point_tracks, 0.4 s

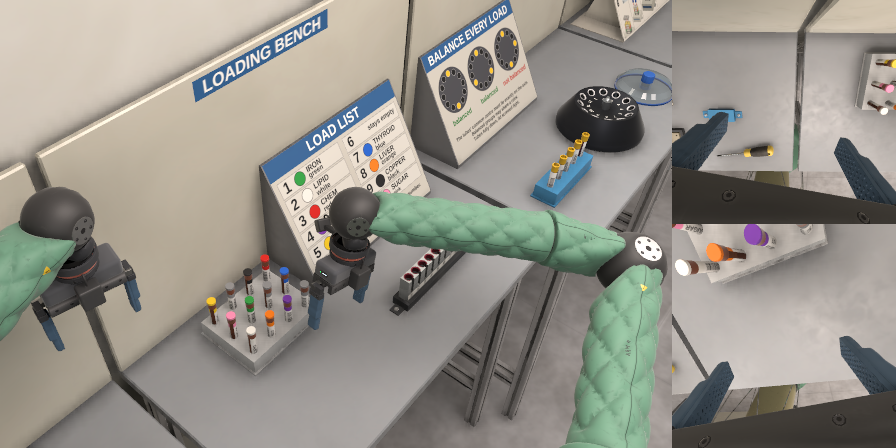R 2 154 1244, -15 82 55, 68 -32 66, 110. L -357 146 1015, 0 72 70, 80 -42 43, 110. Camera 1142, 0 -72 -70
0: (346.3, 254.8, 1.178)
1: (311.1, 321.7, 1.201)
2: (359.5, 293.4, 1.287)
10: (75.0, 266.3, 0.932)
11: (136.3, 300.2, 1.043)
12: (53.5, 341.8, 0.987)

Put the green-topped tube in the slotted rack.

0: (327.6, 259.5, 1.156)
1: (296.5, 327.8, 1.187)
2: (345.5, 293.4, 1.269)
10: (74.9, 266.4, 0.931)
11: (136.4, 300.2, 1.043)
12: (53.5, 341.9, 0.987)
